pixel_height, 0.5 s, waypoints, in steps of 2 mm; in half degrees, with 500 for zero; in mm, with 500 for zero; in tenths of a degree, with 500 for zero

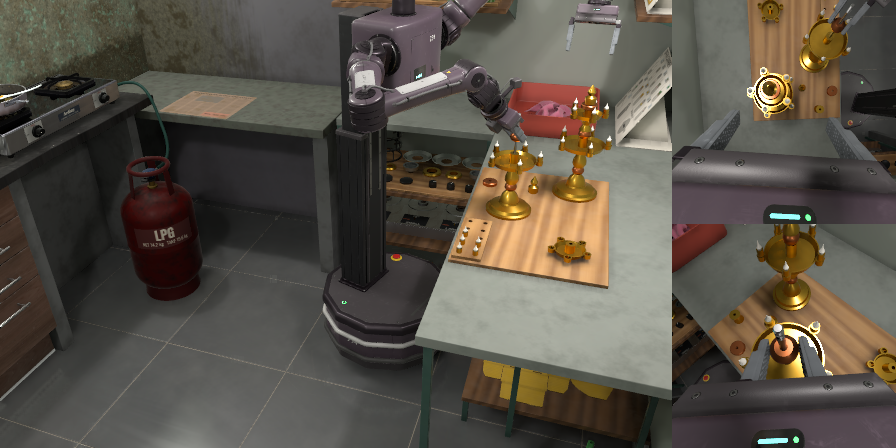R 492 723 1672, 59 74 32, 48 1 -88, 36. L 724 528 1831, -16 93 -32, -89 0 46, 110. Base. Camera 1763, -2 51 86, 100 4 0

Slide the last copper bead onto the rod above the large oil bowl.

R514147500499500499513 L589048618
